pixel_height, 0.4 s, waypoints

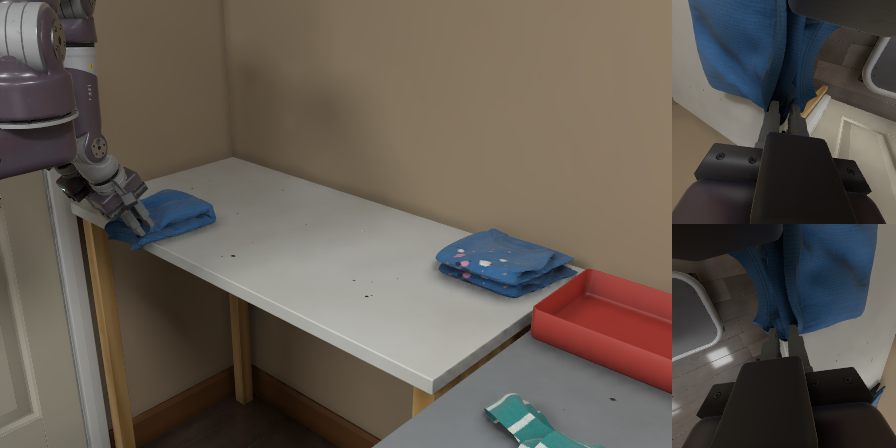R -402 583 1398, 29 87 40, 61 -49 62, 16. L -495 582 1488, 35 87 34, -60 49 -63, 16. Base. Camera 624, 0 38 92, 100 0 0

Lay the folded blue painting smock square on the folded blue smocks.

R139223045500500499500 L106207046500500500500 B500500500
